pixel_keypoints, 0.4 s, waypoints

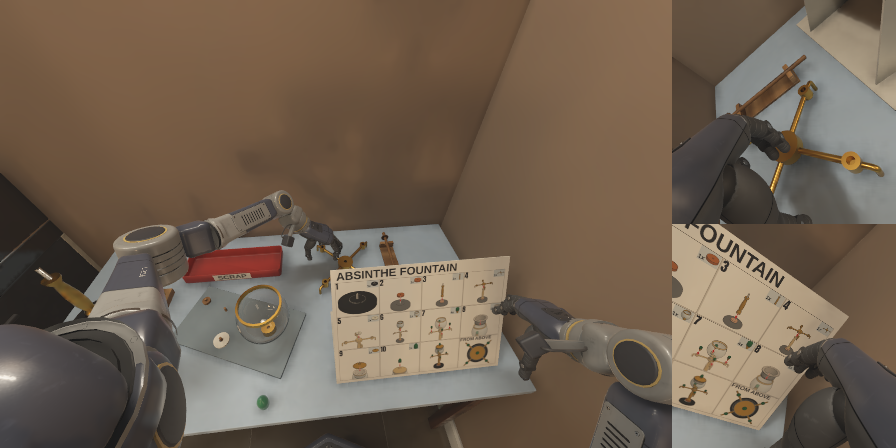R 335 219 473, 0 73 68, 11 -68 73, 96, tips 15 -12 123, 21 106 124, 4 106 125, -13 107 122, -28 104 102. L -44 104 803, 0 73 68, -100 6 -7, 66, tips 15 -7 125, 23 -88 126, 6 -88 125, -10 -40 66, -21 -40 59. Base. Head 18 43. Camera 713, 0 -73 -68

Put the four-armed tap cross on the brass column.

R709622500i500500500r500500500 L510501517494542515524539516t500506500i500495500m500495500r500500500l500500500 B500500500
